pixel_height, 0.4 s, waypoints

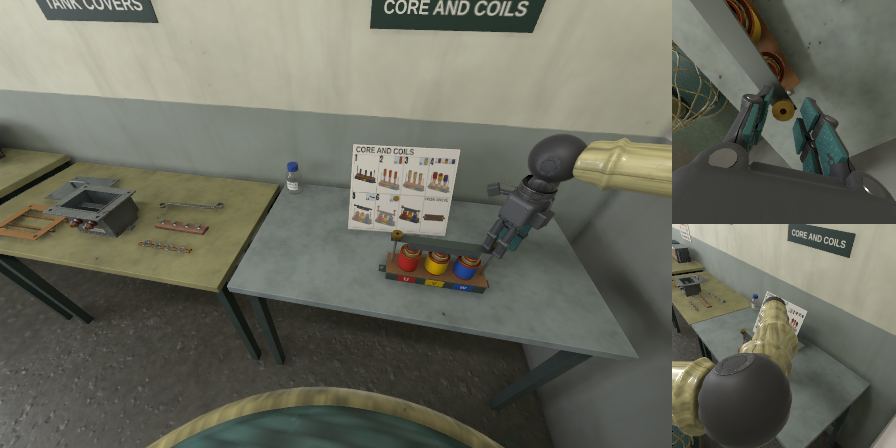R 403 477 439, -1 100 1, 88 1 48, 38. Base. Camera 643, 0 68 73, 100 0 0

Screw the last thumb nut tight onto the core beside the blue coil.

R500242166500521500482 B500500500
